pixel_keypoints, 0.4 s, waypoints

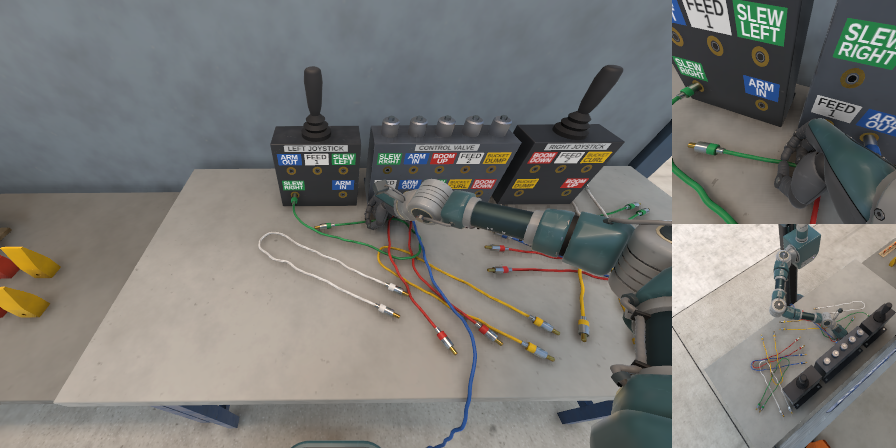R 83 -4 717, -47 61 63, -1 -72 69, 0, tips 17 38 107, 19 53 108, 7 45 63, -10 43 56, -22 42 51. Base. Head 0 47. Camera 520, 0 -68 -73

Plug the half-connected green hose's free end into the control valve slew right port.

R557451501531502496530491506t500490501i498513500m499499510r500498509l501498506 B500500500
